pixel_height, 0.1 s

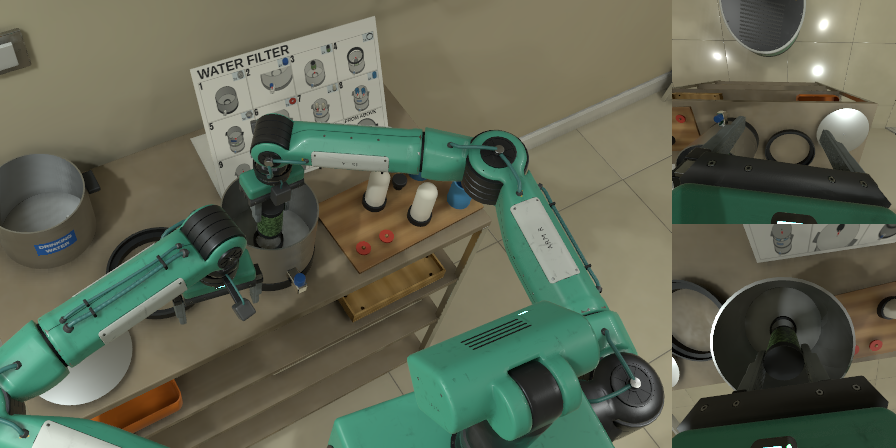R -6 1215 814, 1 100 0, 86 -1 51, 49. L -81 1117 555, 0 100 0, -93 0 -36, 110. Base. Camera 1374, 8 84 54, 100 -10 0

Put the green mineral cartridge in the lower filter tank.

R269213142500500500490 L217305257 B500500500
